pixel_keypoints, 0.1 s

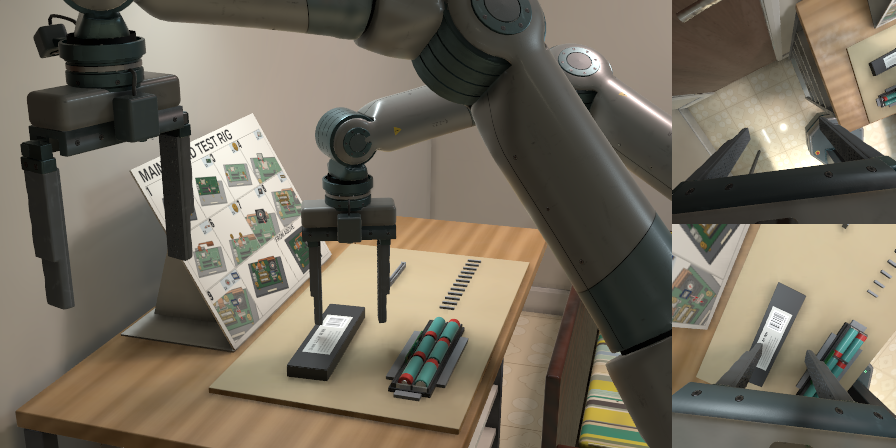R 21 128 1311, 2 95 31, 100 -3 1, 79. L -190 39 818, 2 95 31, 59 -26 76, 128. Base. Camera 599, -1 -95 -32

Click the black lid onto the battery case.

R497512504465626512532632498 L276368500 B500500500
